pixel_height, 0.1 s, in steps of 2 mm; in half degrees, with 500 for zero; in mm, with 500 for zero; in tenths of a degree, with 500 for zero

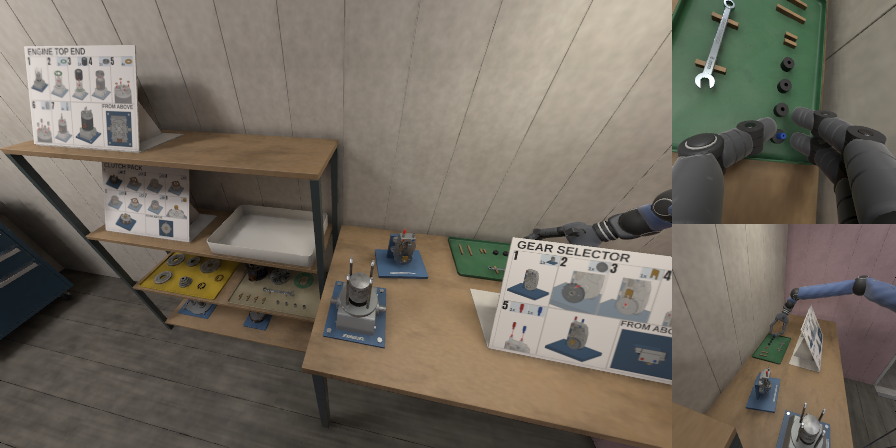R 711 588 587, -49 79 37, 10 -37 92, 15, tips 0 -20 176, 15 17 178, -15 18 178. Base. Camera 1452, 0 62 79, 100 1 0

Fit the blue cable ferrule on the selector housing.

R529251428500500500499t500500500i500500500m500501500 B500500500
